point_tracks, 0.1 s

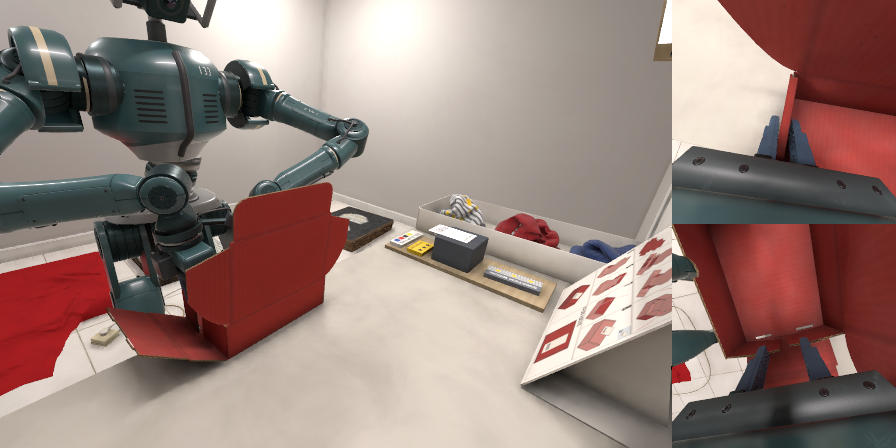R -238 135 547, 3 89 46, 75 29 -60, 44. L -69 125 718, 44 90 7, -67 37 -65, 15. Base. Camera 1223, 7 -93 -37
0: (181.0, 241.2, 0.492)
1: (189.7, 293.0, 0.566)
2: (207.5, 309.0, 0.527)
10: (281.4, 230.6, 0.710)
11: (299.2, 281.4, 0.706)
12: (310.5, 273.9, 0.729)
base: (0.000, 0.000, 0.000)

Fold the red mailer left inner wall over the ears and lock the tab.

0: (181.6, 244.8, 0.494)
1: (189.6, 295.6, 0.568)
2: (207.5, 312.1, 0.530)
10: (280.8, 238.0, 0.713)
11: (299.9, 287.8, 0.714)
12: (310.0, 280.4, 0.734)
